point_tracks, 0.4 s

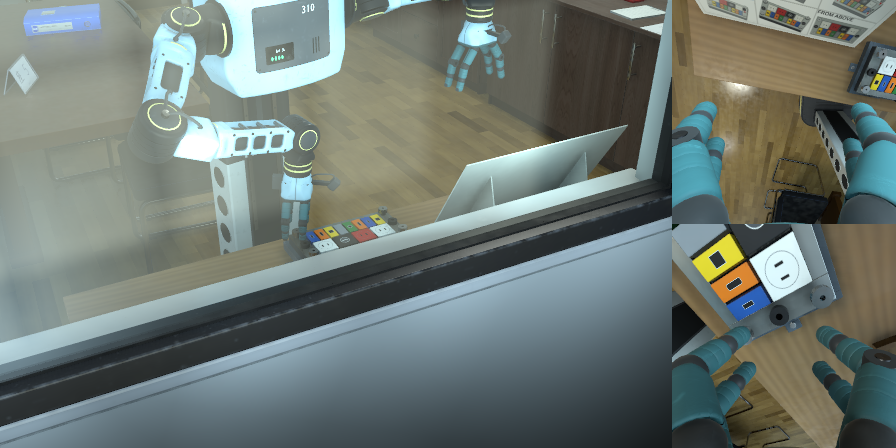R -89 5 1714, -6 86 51, -4 51 -86, 56, tips 19 -37 132, 19 36 131, -19 35 131, -19 -35 131. L 321 -339 1799, 3 86 51, -81 31 -50, 112, tips 19 66 131, 19 -66 131, -19 -66 131, -19 66 131. Base. Camera 966, -3 -86 -51
0: (296.4, 176.7, 1.652)
1: (296.1, 216.5, 1.746)
2: (293.0, 234.2, 1.681)
3: (0.019, -0.037, 0.132)
4: (0.019, 0.036, 0.131)
5: (-0.019, 0.035, 0.131)
6: (-0.019, -0.035, 0.131)
10: (477.6, 24.6, 1.738)
11: (453.1, 82.6, 1.766)
12: (494.3, 69.9, 1.831)
13: (0.019, 0.066, 0.131)
14: (0.019, -0.066, 0.131)
15: (-0.019, -0.066, 0.131)
16: (-0.019, 0.066, 0.131)
base: (0.000, 0.000, 0.000)

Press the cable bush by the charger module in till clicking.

0: (298.1, 154.3, 1.592)
1: (300.5, 195.7, 1.690)
2: (297.2, 215.4, 1.618)
3: (0.019, -0.040, 0.131)
4: (0.019, 0.041, 0.131)
5: (-0.019, 0.040, 0.131)
6: (-0.019, -0.040, 0.131)
10: (477.7, 24.8, 1.738)
11: (453.2, 82.8, 1.766)
12: (494.4, 70.1, 1.831)
